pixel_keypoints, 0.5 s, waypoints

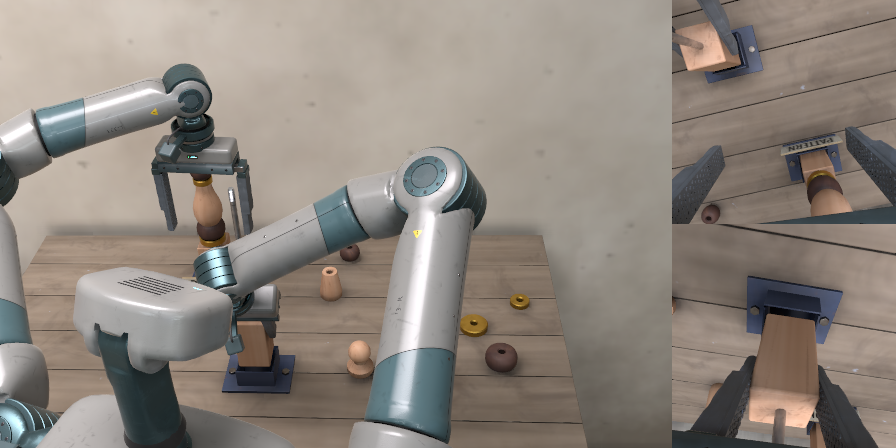R -142 181 1420, 8 41 91, -100 1 8, 55. L -222 0 1460, 5 81 58, -99 -5 16, 128. Base. Camera 1075, -5 -81 -58

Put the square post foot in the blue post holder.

R406643513437675513400675512 L364412500 B500500500
